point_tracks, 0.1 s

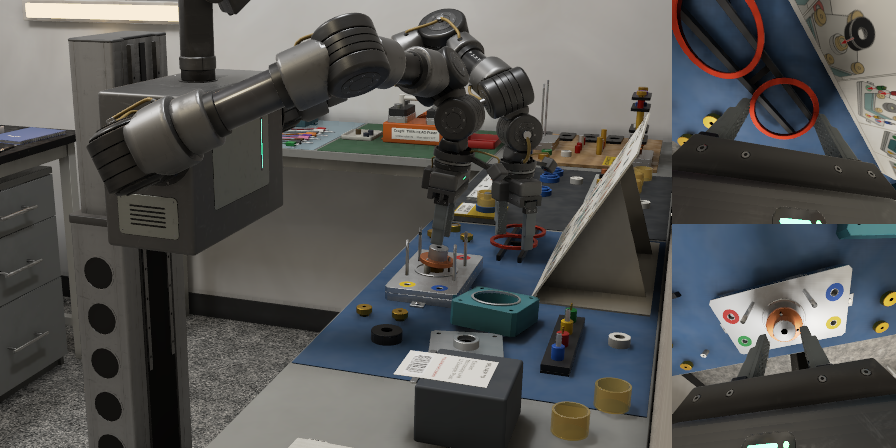R 184 17 1659, -12 94 31, -34 26 -90, 44. L 345 24 1842, 0 96 27, 34 26 -91, 90. Base. Camera 566, 0 -96 -28
0: (450.8, 166.5, 1.622)
1: (444.6, 227.7, 1.688)
2: (435.7, 237.4, 1.630)
10: (515.9, 175.2, 1.809)
11: (527.4, 243.3, 1.792)
12: (498.7, 228.1, 1.892)
base: (0.000, 0.000, 0.000)

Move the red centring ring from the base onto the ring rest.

0: (449.7, 177.0, 1.626)
1: (443.4, 237.6, 1.692)
2: (434.5, 247.6, 1.635)
10: (516.1, 179.0, 1.811)
11: (527.0, 246.8, 1.795)
12: (499.3, 231.9, 1.892)
